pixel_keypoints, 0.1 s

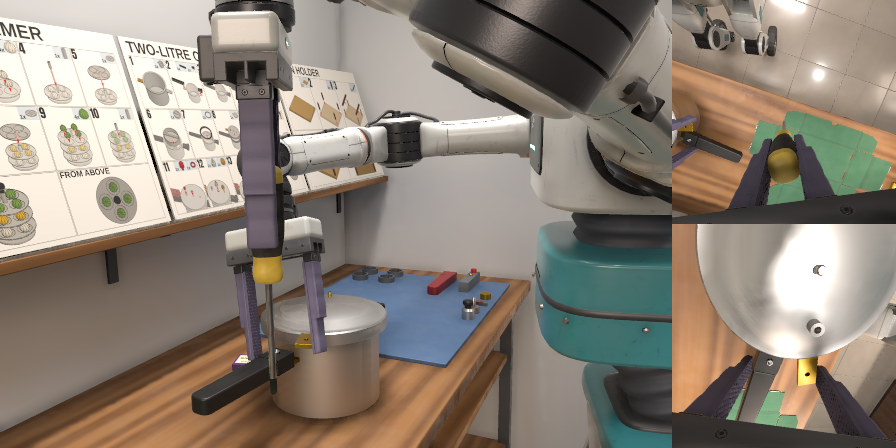R -66 165 784, 13 98 -15, 91 -18 -36, 86. L -60 5 499, 3 99 16, 0 16 -99, 29. Base. Camera 412, -3 -99 -16

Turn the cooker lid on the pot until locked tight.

R438550504419687502479677504 L422290501427508530430503473 B500500500
